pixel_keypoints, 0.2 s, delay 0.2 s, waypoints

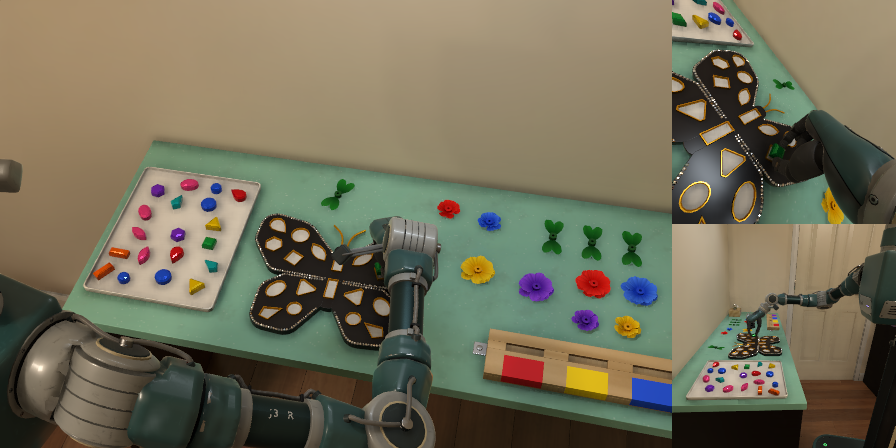R 84 72 1446, 4 62 78, -18 -77 62, 7, tips 16 32 124, 16 63 125, 7 45 62, -10 42 56, -22 42 51. Base. Camera 1967, -4 -65 -76

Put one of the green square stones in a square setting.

R547497502548568503546554500t500511497i501490496m500499501r500499501l501499501 B500499500
